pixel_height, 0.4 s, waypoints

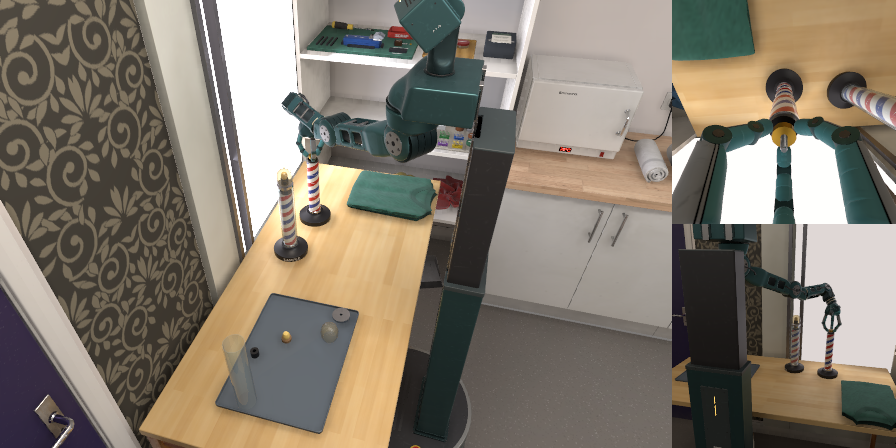R -100 966 1579, 0 100 0, -77 0 -64, 30, tips 0 -24 151, 20 11 152, -20 12 152. Base. Camera 1271, -1 64 77, 100 1 0

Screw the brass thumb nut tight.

R311154305500439500504t500498501i502501500m498501501 B499500500
